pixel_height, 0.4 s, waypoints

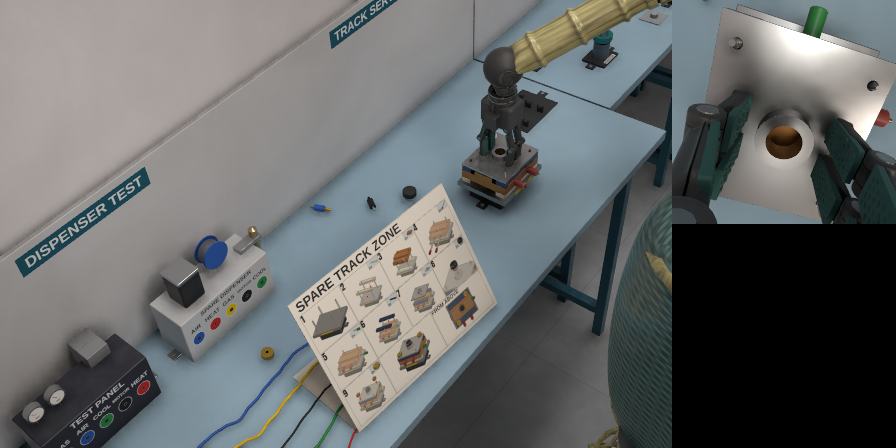R 243 1316 1519, 0 100 0, 76 0 -65, 57. Base. Camera 1440, -8 70 71, 99 11 0

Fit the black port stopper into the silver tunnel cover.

R500146135500500500499 B500500500
